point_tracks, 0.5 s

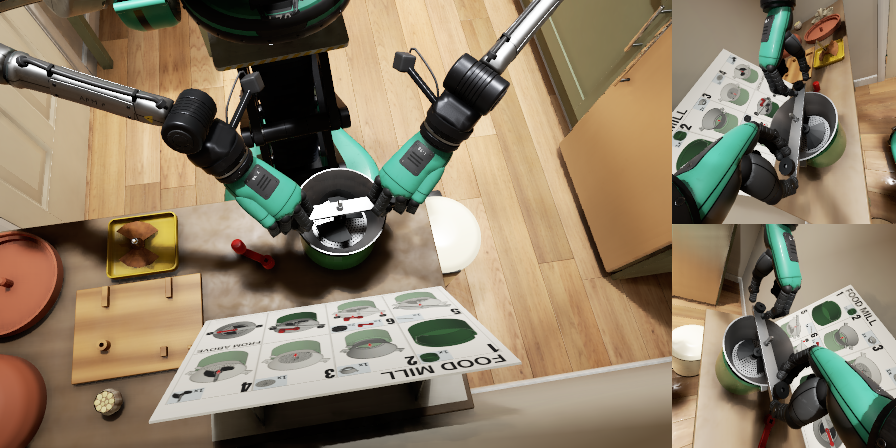R -81 -18 715, -1 36 93, 87 47 -17, 32, tips 15 24 124, 24 70 126, 6 70 125, -10 40 65, -22 40 58. L 93 -48 727, 2 35 94, 72 -66 23, 32, tips 15 -23 125, 23 -70 125, 6 -70 125, -10 -40 65, -22 -40 58. Base. Camera 800, 0 -36 -93
0: (275.2, 177.5, 0.603)
1: (270.2, 204.3, 0.720)
2: (297.6, 219.5, 0.711)
3: (0.015, 0.024, 0.124)
4: (0.024, 0.070, 0.126)
5: (0.006, 0.070, 0.125)
6: (-0.010, 0.040, 0.065)
7: (-0.022, 0.040, 0.058)
10: (401.9, 157.1, 0.615)
11: (403.5, 182.9, 0.734)
12: (381.6, 203.4, 0.721)
13: (0.015, -0.023, 0.125)
14: (0.023, -0.070, 0.125)
15: (0.006, -0.070, 0.125)
16: (-0.010, -0.040, 0.065)
17: (-0.022, -0.040, 0.058)
base: (0.000, 0.000, 0.000)

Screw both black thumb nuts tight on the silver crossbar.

0: (275.0, 178.7, 0.604)
1: (268.1, 217.8, 0.713)
2: (299.1, 208.1, 0.719)
3: (0.016, 0.024, 0.124)
7: (-0.021, 0.039, 0.060)
10: (402.2, 156.8, 0.615)
11: (390.9, 178.9, 0.736)
12: (394.2, 207.9, 0.718)
16: (-0.010, -0.040, 0.066)
17: (-0.021, -0.039, 0.059)
